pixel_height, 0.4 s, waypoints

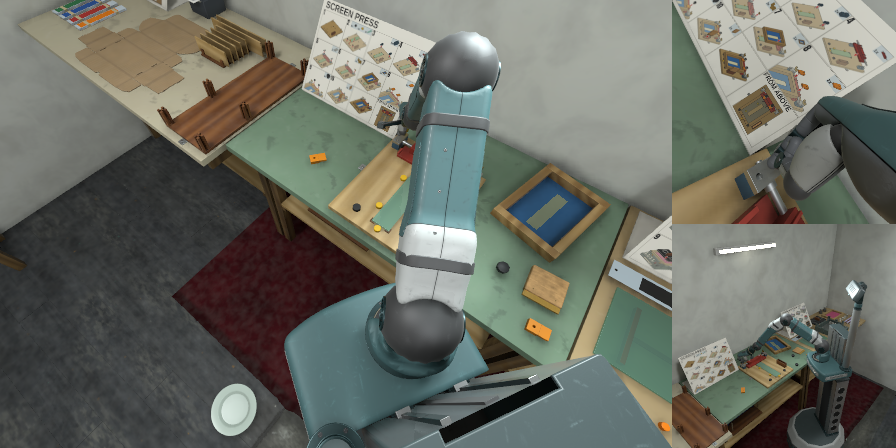R 210 718 766, 2 99 16, 16 -16 97, 0, tips 21 43 81, 21 30 115, 6 43 75. Base. Camera 766, 0 86 50, 100 0 0

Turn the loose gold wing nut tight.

R401130049501502500500t500501500i496519509m500500501 B500500501
